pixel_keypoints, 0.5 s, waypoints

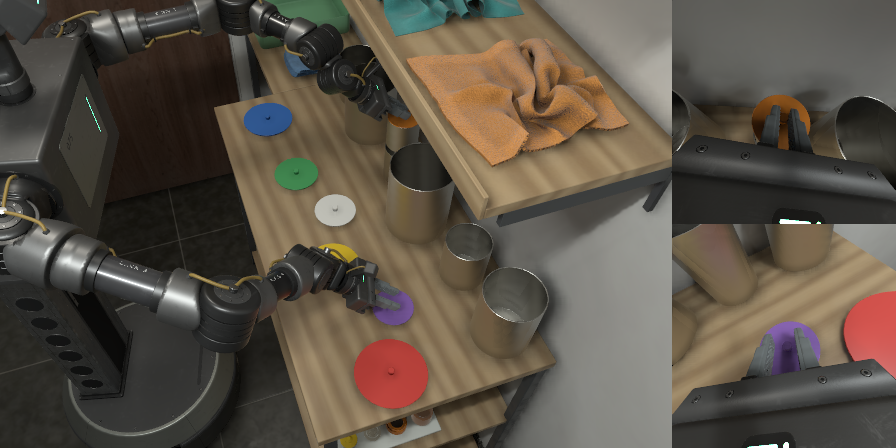R 130 169 1354, 80 37 47, 1 78 -63, 29. L 167 -277 1475, 79 27 55, 16 77 -62, 13. Camera 1207, -1 -62 -78

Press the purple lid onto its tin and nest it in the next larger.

R514584499 L531304502570336504568328499
